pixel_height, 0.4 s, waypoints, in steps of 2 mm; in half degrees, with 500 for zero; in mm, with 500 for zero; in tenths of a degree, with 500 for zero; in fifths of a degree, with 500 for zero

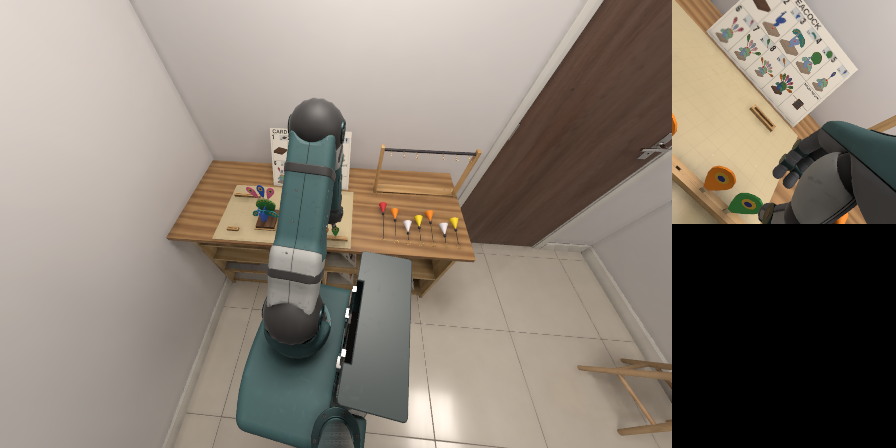R -5 785 575, 8 100 1, 8 -1 100, 29, tips 15 25 124, 21 69 126, 4 68 125. Base. Head -78 54. Camera 1718, 0 81 58, 100 0 0

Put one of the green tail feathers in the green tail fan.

R334225449501500500489t500505500i500494500m500495500 B500500500
